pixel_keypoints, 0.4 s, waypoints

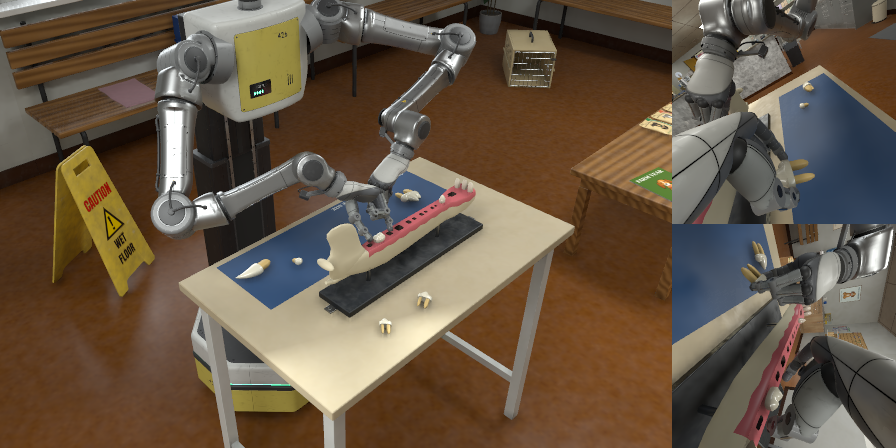R 105 17 1590, 45 89 -2, 76 -37 53, 35, tips 13 14 134, 16 84 135, 7 47 74, -11 45 65. L 113 -52 1776, -8 82 57, 58 -43 69, 25, tips 14 -20 134, 17 -75 135, 7 -48 71, -11 -45 63. Base. Camera 1064, -1 -82 -57

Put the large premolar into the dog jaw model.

R501429489514502495526489509t499493500i500507500m499500506r500498507 L544400484552460469546466475t500488499i501511498m500499497r499499498 B500500500
